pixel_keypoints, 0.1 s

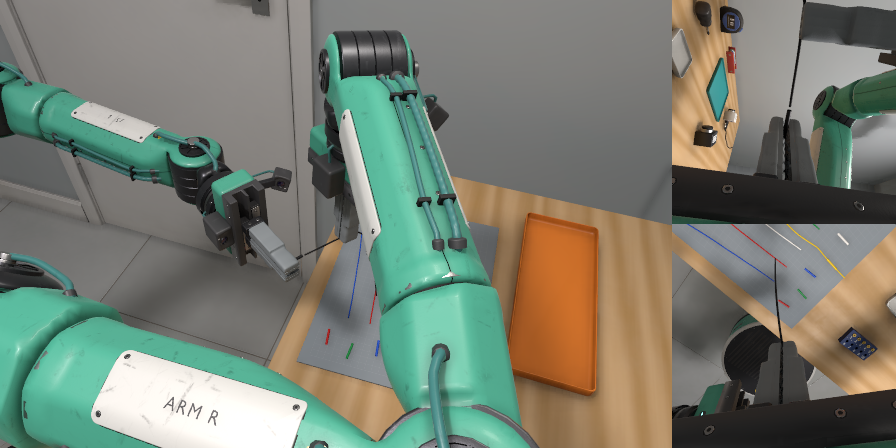R 13 6 663, -8 72 69, 58 59 -56, 1. L -56 48 632, 61 58 -54, 2 -69 -72, 3. Camera 1506, 1 -69 -73

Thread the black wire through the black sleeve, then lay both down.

R517383499502496501514515497 L396474500450550497451573502
